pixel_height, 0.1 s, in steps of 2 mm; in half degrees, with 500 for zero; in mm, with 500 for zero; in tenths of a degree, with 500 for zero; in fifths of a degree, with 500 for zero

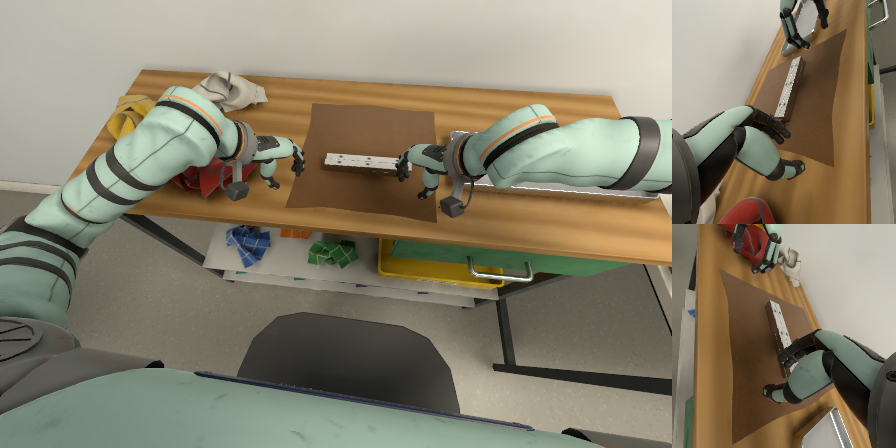R 131 404 272, 0 100 1, -57 -1 82, 36, tips 13 15 104, 17 63 105, 3 64 105. L -104 408 296, 0 100 0, -75 0 -66, 36, tips 13 -15 104, 18 -63 105, 3 -64 105. Base. Head 8 55. Camera 1313, -2 90 43, 100 2 0

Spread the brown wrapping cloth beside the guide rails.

R416189452499485500501t500500500i500500500m500500500 L288181450500516500501t500501500i500500500m500499500 B500500500 E501500
